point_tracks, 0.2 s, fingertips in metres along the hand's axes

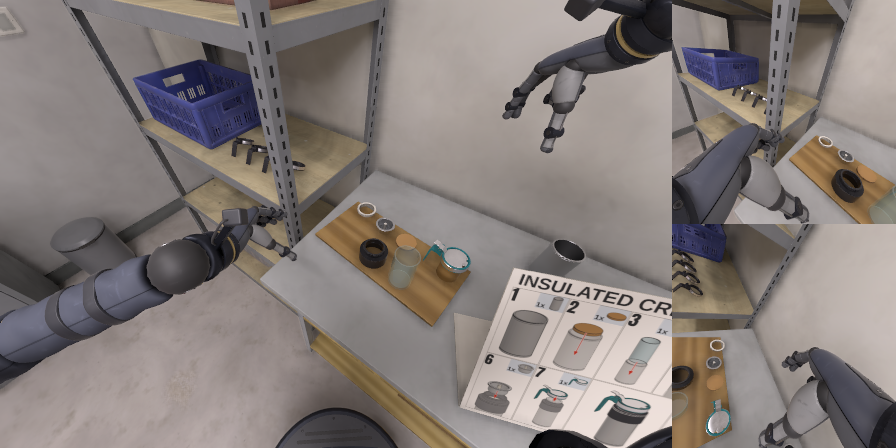R 316 -160 417, 0 67 74, -2 -74 67, 94, tips 15 -8 124, 24 99 125, 6 102 125, -10 40 66, -21 39 60. L -107 22 538, 66 27 71, 31 76 -57, 96, tips 15 7 124, 21 -103 125, 4 -105 125, -12 -104 122, -28 -103 103. Camera 616, 0 -67 -74
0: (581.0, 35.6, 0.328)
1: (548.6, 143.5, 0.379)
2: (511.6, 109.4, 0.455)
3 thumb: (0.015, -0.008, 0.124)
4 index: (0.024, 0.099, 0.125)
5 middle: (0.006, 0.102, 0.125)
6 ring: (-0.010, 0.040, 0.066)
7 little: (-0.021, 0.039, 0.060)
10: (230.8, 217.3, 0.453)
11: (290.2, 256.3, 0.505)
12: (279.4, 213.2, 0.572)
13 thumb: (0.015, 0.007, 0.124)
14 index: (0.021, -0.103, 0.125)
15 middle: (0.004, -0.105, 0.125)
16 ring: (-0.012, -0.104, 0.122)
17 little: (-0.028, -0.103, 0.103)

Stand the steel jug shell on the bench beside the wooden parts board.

0: (589.1, 60.7, 0.346)
1: (552.4, 159.8, 0.397)
2: (524.0, 125.5, 0.472)
3 thumb: (0.015, -0.006, 0.124)
4 index: (0.024, 0.098, 0.125)
5 middle: (0.006, 0.101, 0.125)
6 ring: (-0.009, 0.040, 0.066)
10: (235.2, 237.4, 0.471)
11: (296.1, 270.0, 0.515)
12: (285.0, 226.6, 0.583)
13 thumb: (0.015, 0.009, 0.123)
14 index: (0.021, -0.102, 0.125)
15 middle: (0.004, -0.103, 0.125)
16 ring: (-0.013, -0.104, 0.122)
17 little: (-0.028, -0.102, 0.103)
